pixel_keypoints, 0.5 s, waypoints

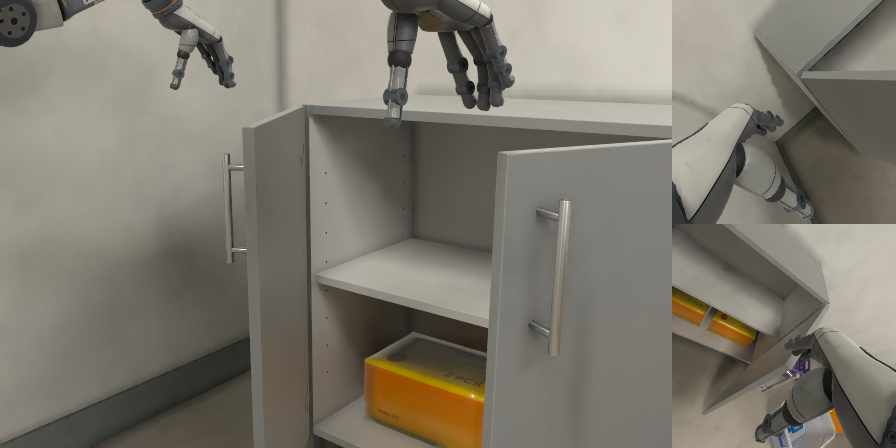R 98 -116 673, 10 95 29, 77 -26 59, 96, tips 15 -12 123, 21 106 124, 4 106 125, -13 107 122, -28 104 102. L -245 -262 1262, 1 97 24, -73 17 -66, 96, tips 15 12 123, 21 -106 124, 4 -106 125, -13 -107 122, -28 -104 102. Camera 898, 0 -97 -24

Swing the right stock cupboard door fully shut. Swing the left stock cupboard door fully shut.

R685206465656422491747367454 L373229434345339438406334431
